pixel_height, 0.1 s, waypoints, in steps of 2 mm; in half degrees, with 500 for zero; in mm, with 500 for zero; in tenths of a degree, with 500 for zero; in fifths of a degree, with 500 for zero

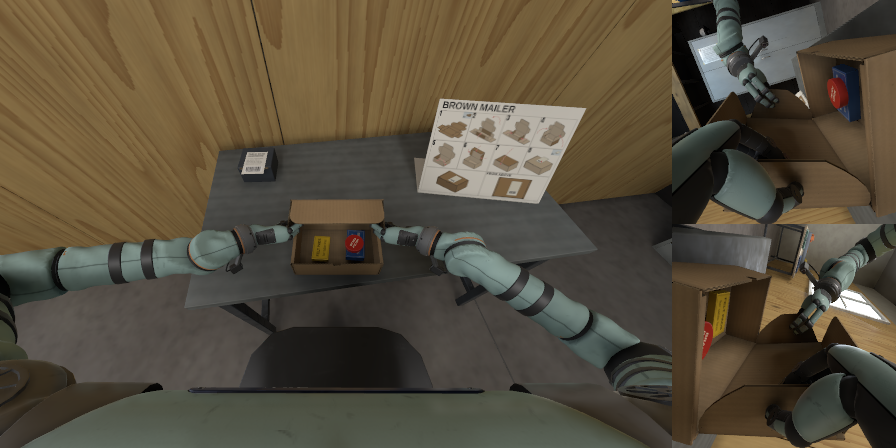R 118 478 321, -25 48 84, -96 -21 -16, 2, tips 14 35 101, 17 48 102, 4 52 103. L -115 477 324, 25 48 84, -96 20 17, 4, tips 14 -34 101, 18 -48 103, 4 -53 104. Base. Head 0 53. Camera 1425, 0 83 55, 100 0 0

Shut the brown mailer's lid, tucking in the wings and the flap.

R377224473503513499498t501510497i500493499m500494499 L295222473502487501496t501490497i500507498m500507499 B500501500 E500500
